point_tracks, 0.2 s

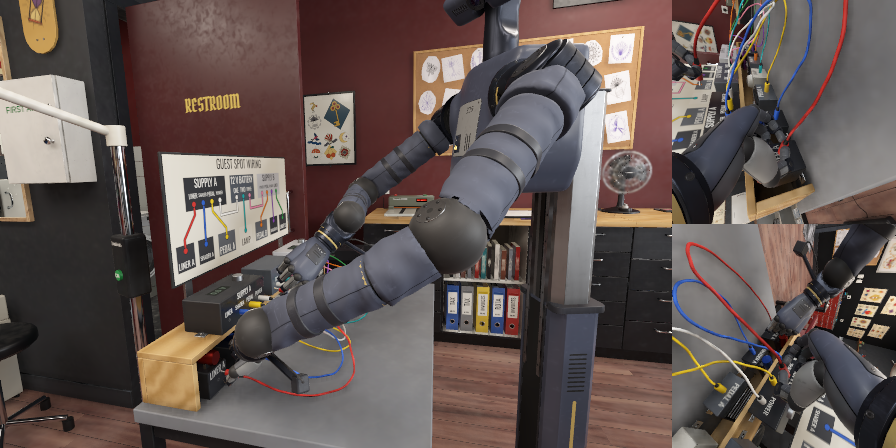R -113 153 802, -65 63 43, -26 34 -90, 1, tips 17 35 106, 18 57 108, 6 45 64, -10 42 57, -22 42 51. L -199 297 703, -63 71 31, -28 16 -95, 1, tips 17 -35 107, 18 -57 108, 6 -44 63, -11 -43 57, -22 -41 51. Base. Camera 435, -3 -99 -16
0: (318.1, 260.0, 0.751)
1: (286.1, 289.1, 0.811)
2: (282.4, 294.1, 0.792)
3: (0.017, 0.035, 0.106)
4: (0.018, 0.057, 0.108)
5: (0.006, 0.045, 0.064)
6: (-0.010, 0.042, 0.057)
7: (-0.022, 0.042, 0.051)
10: (268.4, 337.2, 0.666)
11: (230.0, 377.6, 0.693)
12: (236.0, 371.6, 0.713)
13: (0.017, -0.035, 0.107)
14: (0.018, -0.057, 0.108)
15: (0.006, -0.044, 0.063)
16: (-0.011, -0.043, 0.057)
17: (-0.022, -0.041, 0.051)
base: (0.000, 0.000, 0.000)

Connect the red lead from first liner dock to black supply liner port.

0: (318.0, 260.0, 0.751)
1: (285.9, 289.3, 0.811)
2: (282.4, 293.9, 0.793)
3: (0.018, 0.040, 0.104)
4: (0.019, 0.053, 0.106)
7: (-0.021, 0.042, 0.051)
10: (264.4, 340.6, 0.668)
11: (230.3, 383.8, 0.696)
12: (236.0, 377.9, 0.715)
13: (0.019, -0.039, 0.105)
14: (0.019, -0.053, 0.106)
base: (0.000, 0.000, 0.001)
